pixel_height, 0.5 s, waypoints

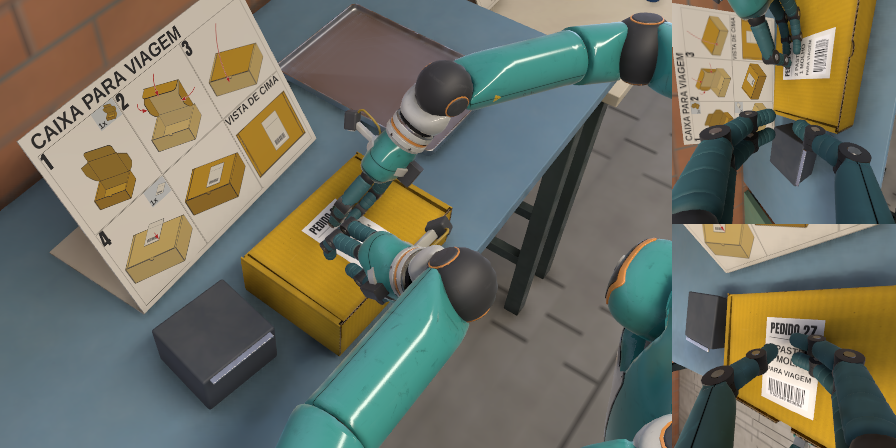R 12 908 739, -54 82 -20, 43 47 77, 13, tips 0 -15 146, 12 14 147, -12 16 146. L 16 822 599, -45 66 61, 53 74 -41, 18, tips 0 18 145, 12 -17 147, -12 -17 147. Base. Camera 1013, 0 78 62, 100 0 0

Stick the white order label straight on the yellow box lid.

R349218111499500499505t500499499i500500500m500509505 L345258191500500500500t500499499i500500500m500499500 B500500500
